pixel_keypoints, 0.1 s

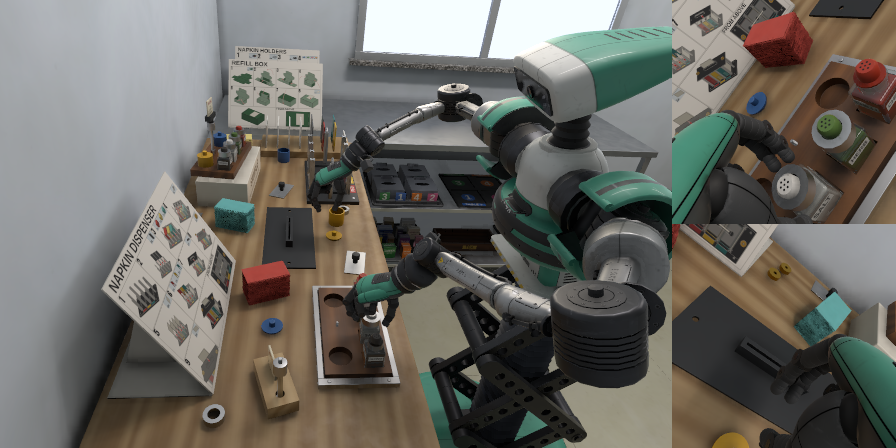R -26 -50 1283, -7 85 53, -99 -2 -10, 30, tips 15 24 124, 24 69 126, 6 69 125, -10 40 66, -22 39 59. L 75 195 959, -6 85 53, 94 23 -27, 47, tips 15 -16 125, 24 -78 125, 6 -78 125, -9 -40 60, -22 -40 54. Base. Camera 751, 7 -85 -53

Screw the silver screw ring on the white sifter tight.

R492415501500473501479472500t500500500i500500500m500500500r500499500l501500500 L540568501550634516516636487t500501500i500499500m500500500r500501503l501501505 B500500500
